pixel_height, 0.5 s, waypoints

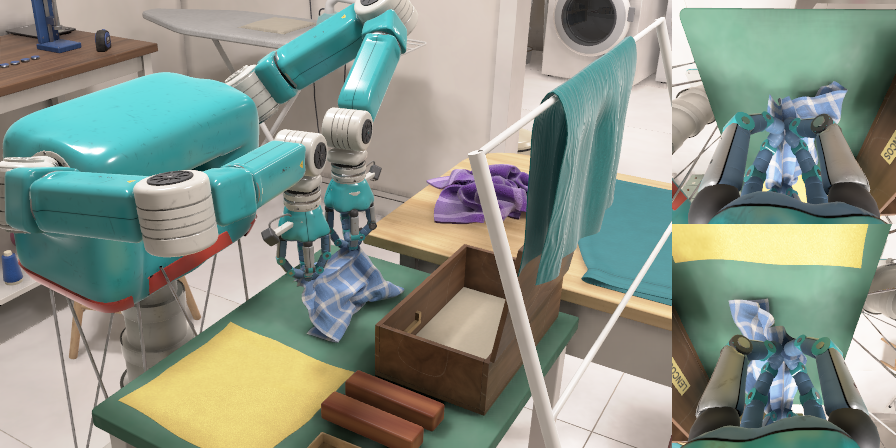R -57 651 1151, 2 100 0, -20 1 98, 5, tips 0 -11 118, 10 0 118, 0 8 123, -8 0 123. L 17 651 1258, 2 100 -1, 98 -1 20, 3, tips 0 8 120, 9 0 115, 0 -8 121, -8 0 120. Base. Camera 737, -1 44 90, 100 1 0

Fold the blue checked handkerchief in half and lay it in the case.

R336226187494501490495t500521484i468500472m500458455r542500454 L378197188494500492497t500475479i479500483m500537463r537500464 B500500500
